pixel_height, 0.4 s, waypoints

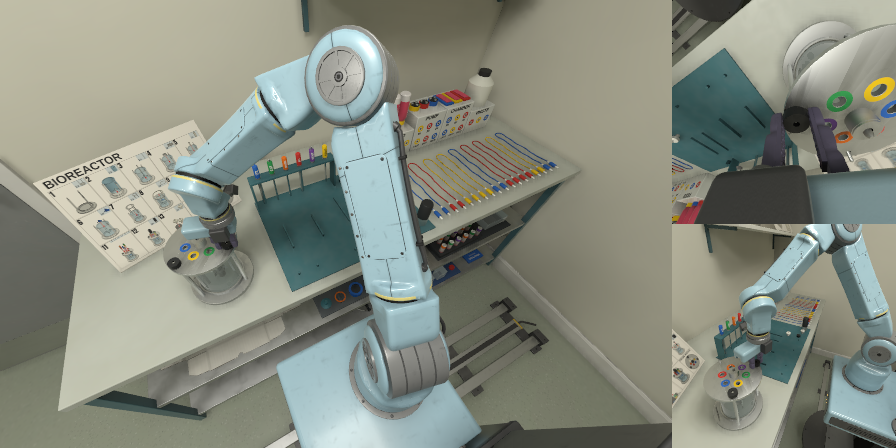R -249 518 365, 0 100 0, -98 0 -19, 24. Base. Camera 710, 0 78 63, 100 0 0

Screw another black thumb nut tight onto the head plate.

R229244193500584500476 B500500500
